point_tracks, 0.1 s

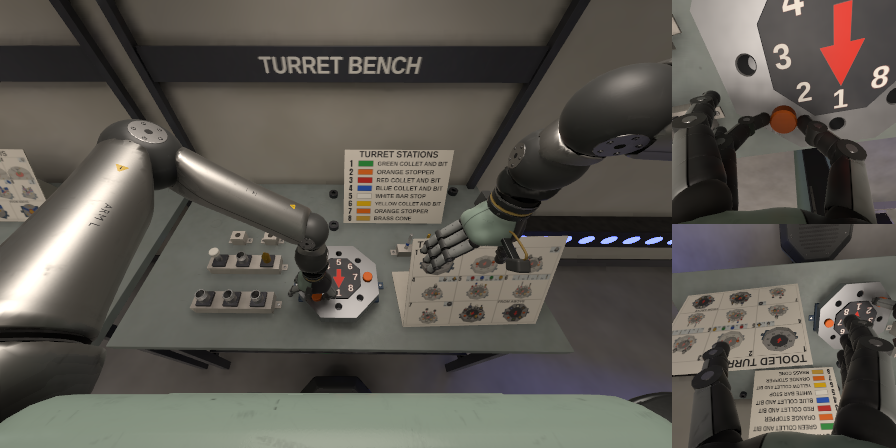R 264 69 458, 0 64 77, -100 0 0, 126, tips 0 -75 145, 23 74 147, 0 74 147, -23 74 147. L -58 215 687, -2 62 79, 96 24 -17, 30, tips 0 24 144, 23 -78 145, 0 -23 146, -23 -78 145. Base. Head 0 50. Camera 751, 0 -64 -77
0: (496.2, 218.2, 0.366)
1: (499.6, 256.8, 0.458)
2: (428.1, 256.8, 0.458)
3: (0.000, -0.075, 0.145)
4: (0.023, 0.074, 0.147)
5: (0.000, 0.074, 0.147)
6: (-0.023, 0.074, 0.147)
10: (313.7, 276.3, 0.593)
11: (323.6, 295.6, 0.683)
12: (308.3, 290.8, 0.691)
13: (0.000, 0.024, 0.144)
14: (0.023, -0.078, 0.145)
15: (0.000, -0.023, 0.146)
16: (-0.023, -0.078, 0.145)
base: (0.000, 0.000, 0.000)
head: (0.000, 0.873)

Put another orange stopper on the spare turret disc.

10: (313.4, 274.1, 0.583)
11: (324.5, 294.2, 0.673)
12: (307.0, 288.8, 0.682)
13: (0.000, 0.028, 0.144)
14: (0.023, -0.077, 0.145)
15: (0.000, -0.026, 0.147)
head: (0.001, 0.871)
